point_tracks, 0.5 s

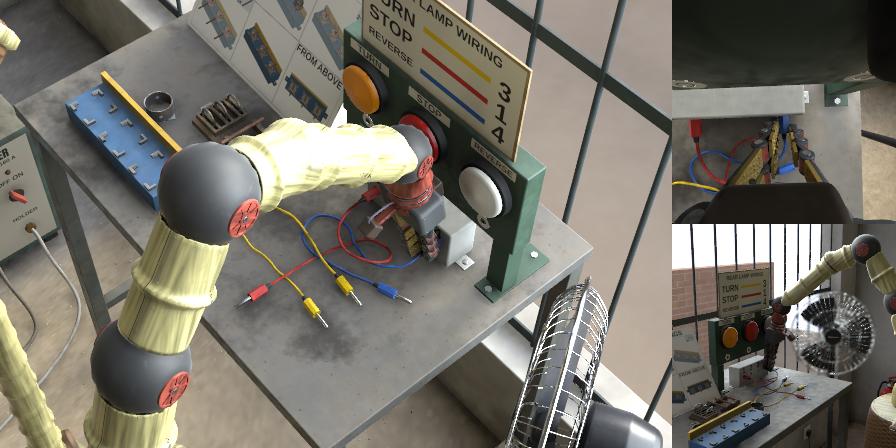R 140 36 1778, 17 47 86, 64 61 -47, 15. Camera 2345, 0 -61 -80
0: (414.3, 208.7, 1.675)
1: (415.5, 238.7, 1.787)
2: (430.3, 252.3, 1.770)

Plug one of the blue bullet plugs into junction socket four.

0: (414.5, 209.0, 1.676)
1: (419.9, 240.9, 1.784)
2: (428.4, 248.7, 1.775)
